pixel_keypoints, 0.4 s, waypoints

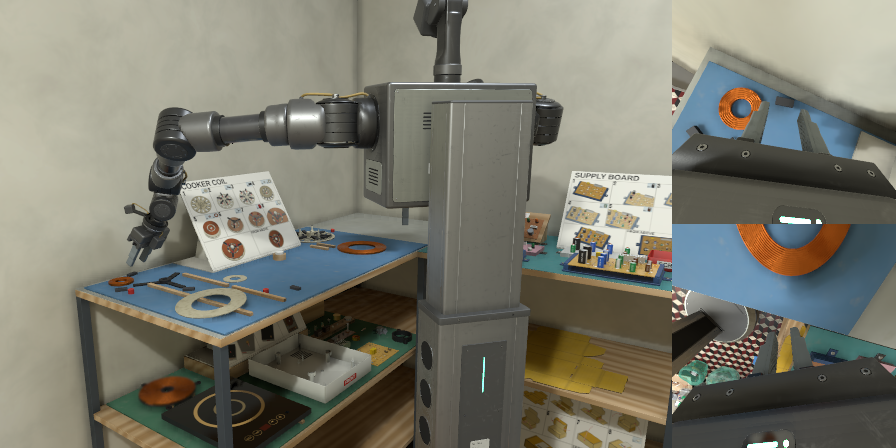R 236 -11 1814, 0 98 20, 11 -19 98, 19. L -588 105 1573, -51 77 39, 40 -19 90, 41. Base. Camera 1312, -1 -98 -20

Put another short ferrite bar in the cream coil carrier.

R568442501568495501568492501 L316508503308550503293558503 B500500500
